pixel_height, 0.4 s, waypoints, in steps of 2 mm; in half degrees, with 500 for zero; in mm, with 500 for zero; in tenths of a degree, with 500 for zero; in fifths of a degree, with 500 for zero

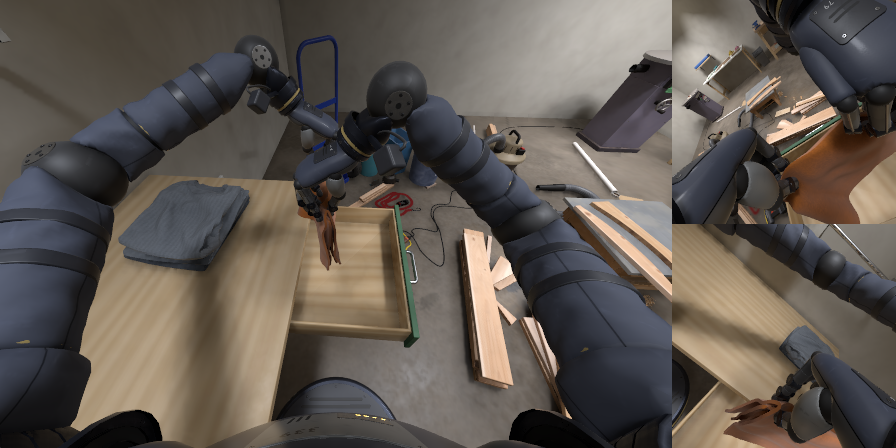R -30 301 290, 0 100 0, -100 0 0, 4, tips 9 30 124, 22 47 125, 9 51 127, -13 50 123, -28 49 109. L -31 301 444, 0 100 0, -100 0 0, 0, tips 20 -37 124, 20 -54 126, 2 -47 125, -13 -47 122, -27 -49 109. Base. Head 0 49. Camera 1388, 0 75 66, 100 0 0

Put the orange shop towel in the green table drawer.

R318213544500500500496t510535486i496482492m497487493r500498499l500500500 L322164544500500500500t500469485i499521490m503508495r500501500l500500500 B500500470
